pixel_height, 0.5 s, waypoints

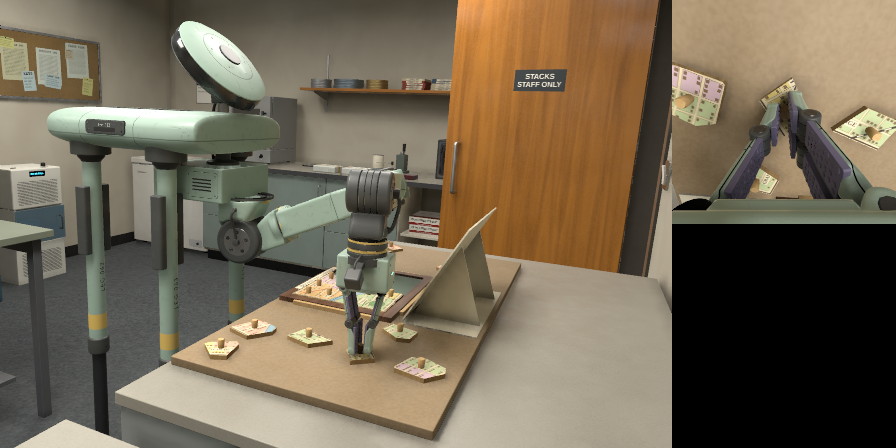R 58 358 826, 0 100 0, -95 0 31, 8. Base. Camera 403, 1 20 98, 100 -4 0

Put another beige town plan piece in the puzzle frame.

R363325068500500500492 B500500500
